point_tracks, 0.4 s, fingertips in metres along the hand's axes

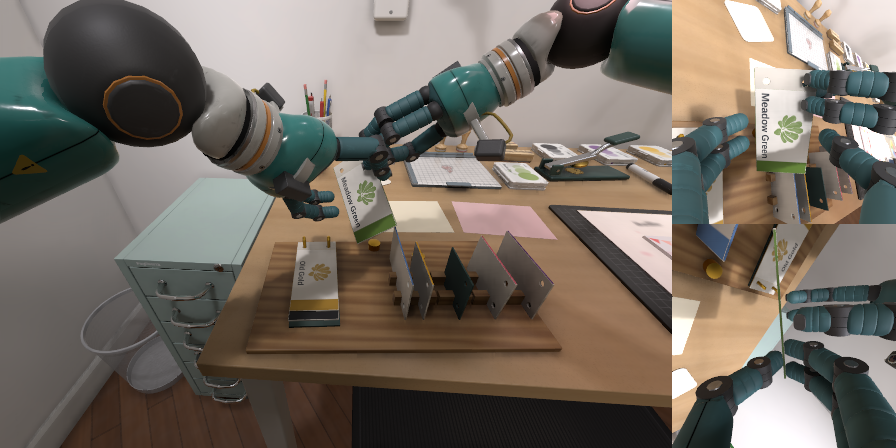R 48 -89 366, -79 42 44, -55 -17 -82, 0, tips 0 -8 146, 12 7 147, -12 7 146. L 21 -44 347, 57 16 81, 78 -41 -47, 64, tips 0 41 145, 12 -41 147, -12 -40 147. Base. Head -1 35. Camera 286, 0 -82 -57
0: (464.3, 98.5, 0.312)
1: (375.5, 157.7, 0.374)
2: (368.7, 152.0, 0.357)
3 thumb: (0.000, -0.008, 0.146)
4 index: (0.012, 0.007, 0.147)
5 middle: (-0.012, 0.007, 0.146)
10: (281.5, 152.5, 0.250)
11: (381.1, 170.3, 0.327)
12: (325.6, 202.6, 0.367)
13 thumb: (0.000, 0.041, 0.145)
14 index: (0.012, -0.041, 0.147)
15 middle: (-0.012, -0.040, 0.147)
base: (0.000, 0.000, 0.000)
head: (-0.017, 0.609)

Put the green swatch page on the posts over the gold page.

0: (464.6, 98.2, 0.312)
1: (375.7, 157.4, 0.374)
2: (369.0, 151.7, 0.357)
3 thumb: (0.000, -0.003, 0.144)
4 index: (0.012, 0.004, 0.145)
5 middle: (-0.012, 0.004, 0.145)
10: (293.9, 159.7, 0.263)
11: (384.3, 176.2, 0.342)
12: (333.7, 204.7, 0.379)
13 thumb: (0.000, 0.036, 0.146)
14 index: (0.012, -0.036, 0.147)
15 middle: (-0.012, -0.035, 0.147)
